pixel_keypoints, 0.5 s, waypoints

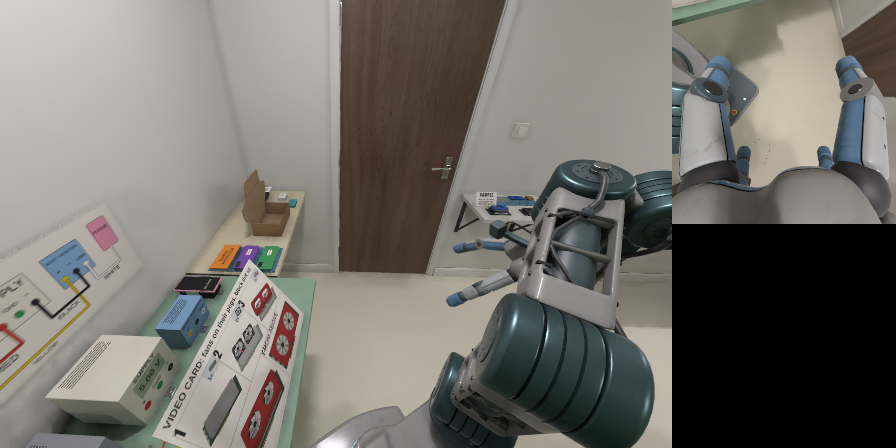R 307 129 482, -27 56 78, 90 -14 41, 160, tips 0 -93 158, 93 0 158, 0 93 158, -93 0 158. Base. Head -28 34. Camera 762, 0 -83 -56

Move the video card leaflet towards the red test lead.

R705555501 B516500500
